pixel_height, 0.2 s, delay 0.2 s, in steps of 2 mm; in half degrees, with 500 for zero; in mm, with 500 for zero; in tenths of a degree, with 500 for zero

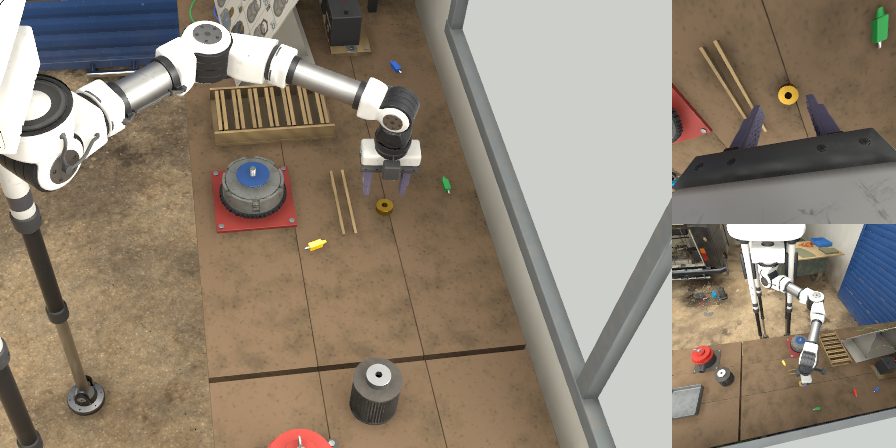R 184 1408 1239, -1 100 3, 100 1 4, 60. Base. Camera 2274, 5 78 63, 100 -6 0

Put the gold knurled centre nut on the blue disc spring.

R385190428497498500500
